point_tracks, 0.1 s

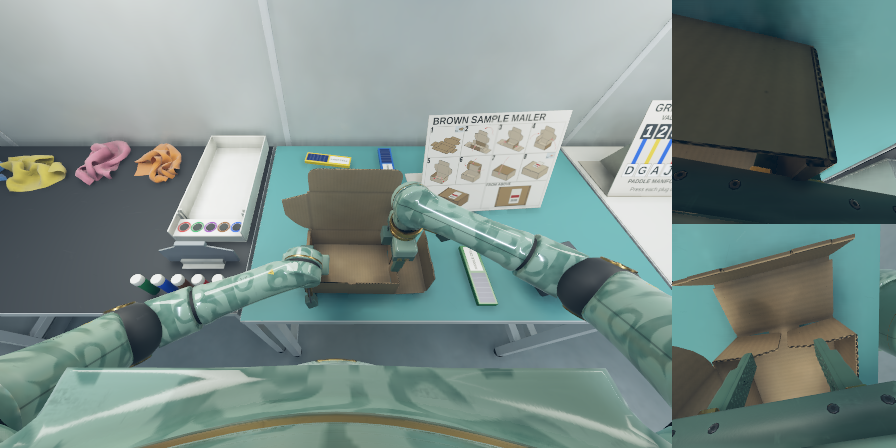R 151 79 656, 0 56 83, -1 83 -56, 67. L -78 105 711, -5 8 100, -100 -5 -5, 13. Base. Head 0 55. Camera 667, 0 -58 -82
0: (402.7, 228.3, 0.557)
1: (390.6, 238.8, 0.681)
2: (394.7, 268.8, 0.632)
10: (304.7, 263.4, 0.591)
11: (301.7, 259.9, 0.710)
12: (313.3, 260.4, 0.712)
base: (0.000, 0.000, 0.000)
head: (0.001, 0.960)

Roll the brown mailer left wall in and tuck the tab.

0: (404.6, 228.4, 0.555)
1: (392.1, 239.3, 0.679)
2: (395.7, 269.4, 0.629)
10: (306.3, 266.1, 0.603)
11: (302.6, 261.5, 0.722)
12: (313.1, 261.9, 0.724)
head: (0.003, 0.959)
